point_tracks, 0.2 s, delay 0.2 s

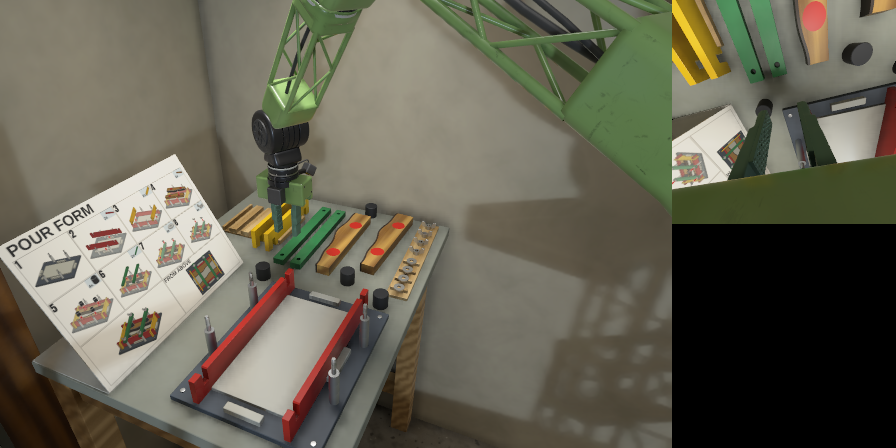R -108 19 1036, 1 86 51, 91 20 -35, 34. Base. Camera 663, 0 -86 -51
0: (283.3, 183.1, 0.975)
1: (276.2, 229.0, 1.046)
2: (297.5, 234.0, 1.026)
base: (0.000, 0.000, 0.000)

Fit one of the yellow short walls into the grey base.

0: (282.5, 163.0, 1.056)
1: (275.9, 206.6, 1.127)
2: (295.6, 211.0, 1.108)
